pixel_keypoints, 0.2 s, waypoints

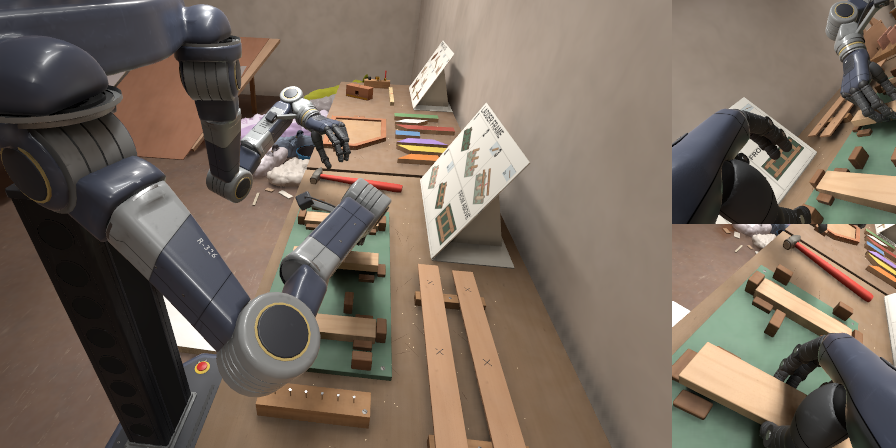R -1 68 854, -22 80 56, 10 -55 83, 39, tips 16 19 124, 23 73 125, 6 73 125, -10 42 56, -22 42 50. L -2 -168 1026, 36 93 5, -52 15 84, 57, tips 15 -11 124, 24 -83 126, 6 -83 126, -10 -40 66, -22 -39 59. Base. Camera 573, 3 -84 -55

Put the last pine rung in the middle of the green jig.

R512485508497560516499542501t501512498i499493499m500494498r500499501l500500500 L482340500490411503507396496t500500500i500500500m500500500r500500500l501501500 B500500500
